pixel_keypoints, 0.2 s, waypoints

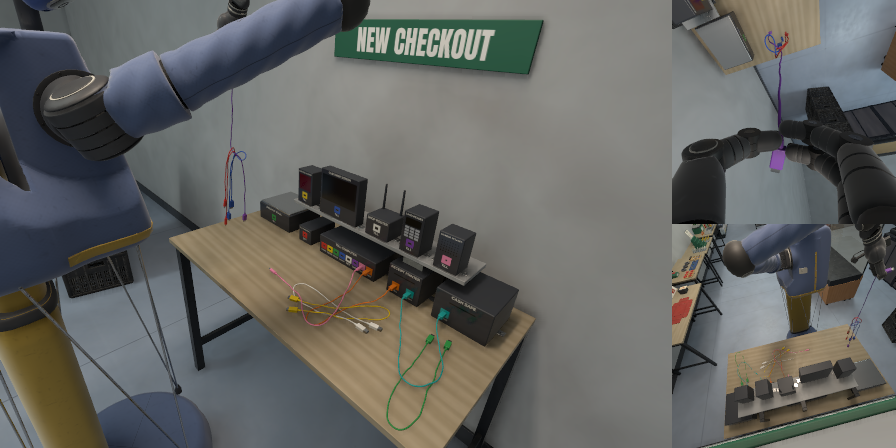R -379 -577 1258, -37 52 77, -88 6 -46, 0, tips 0 -14 158, 15 4 160, -15 12 160. Base. Camera 787, 6 -89 -45

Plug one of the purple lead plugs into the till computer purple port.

R398210500396258500390256500t500505497i500497498m500496498 B500500500
